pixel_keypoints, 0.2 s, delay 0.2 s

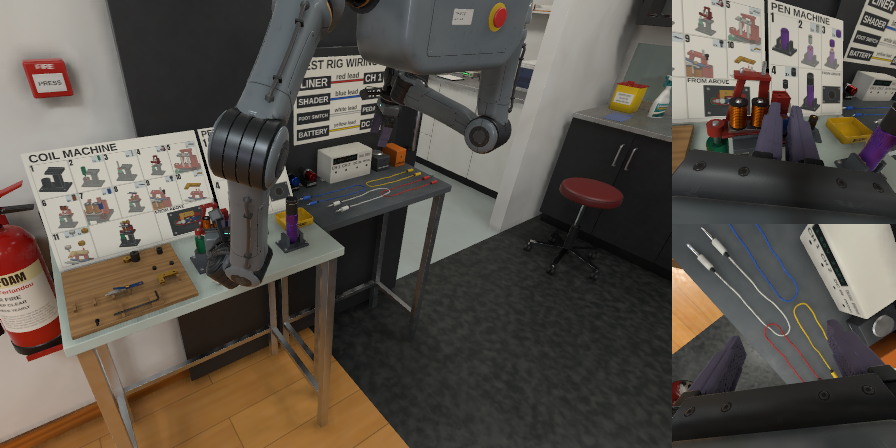R 146 -302 1343, -21 77 60, -17 -63 76, 94. L -276 -7 988, -25 -48 84, 97 -9 23, 11. Base. Camera 1523, 5 -86 -51

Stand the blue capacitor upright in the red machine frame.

R551318500 L391533503400495504382498501 B500500500
